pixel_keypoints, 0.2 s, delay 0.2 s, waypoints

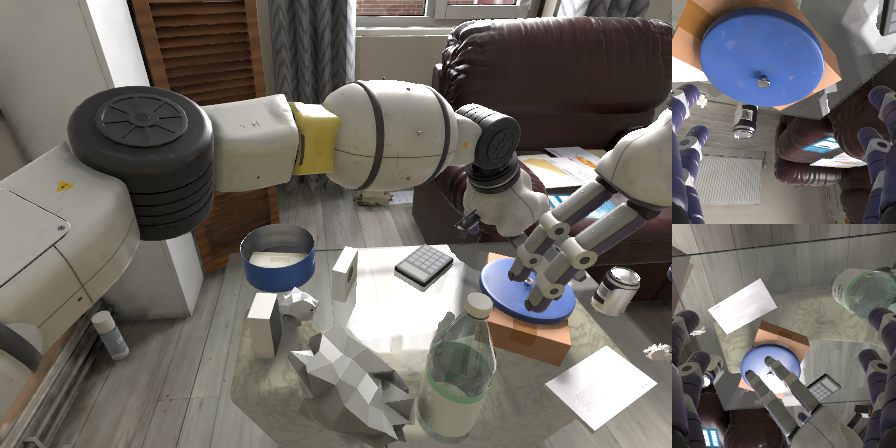R 387 83 496, 0 83 56, -100 -1 1, 202, tips 29 -117 235, 29 116 235, -29 116 235, -29 -116 235. L 403 51 785, 51 57 65, -38 -53 76, 202, tips 29 117 234, 29 -117 234, -29 -117 234, -29 117 234. Camera 1083, 0 -83 -56

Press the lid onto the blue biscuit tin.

R818478500852589500695586500t500500500i500500500m500500500r500500500 L693500485667499487755586487t500501500i500500500m500500500r500500500
